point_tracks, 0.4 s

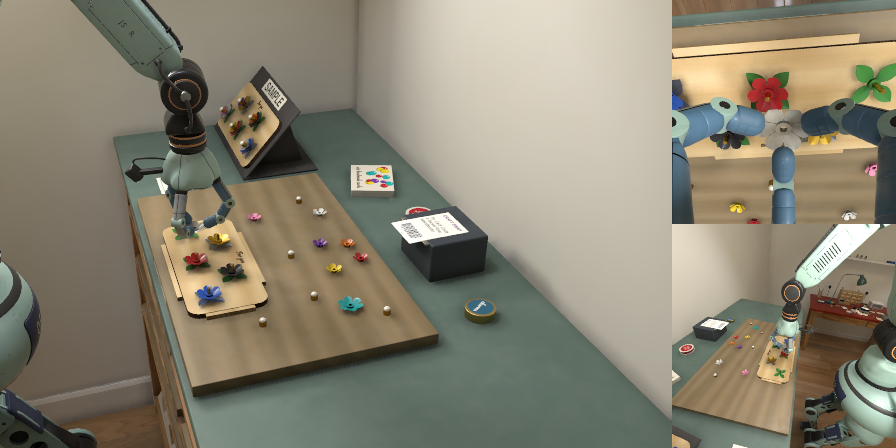R -238 7 1346, -1 87 49, 26 -47 84, 29, tips 0 -24 132, 20 11 132, -18 10 132. Base. Camera 761, 1 -87 -49
0: (188.9, 163.0, 1.287)
1: (188.9, 234.2, 1.325)
2: (200.5, 220.5, 1.366)
3: (0.000, -0.024, 0.132)
4: (0.020, 0.011, 0.132)
5: (-0.018, 0.010, 0.132)
base: (0.000, 0.000, 0.000)

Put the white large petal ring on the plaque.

0: (179.3, 147.0, 1.356)
1: (181.6, 213.1, 1.401)
2: (188.0, 204.1, 1.430)
3: (0.000, -0.022, 0.131)
4: (0.015, 0.008, 0.130)
5: (-0.014, 0.008, 0.130)
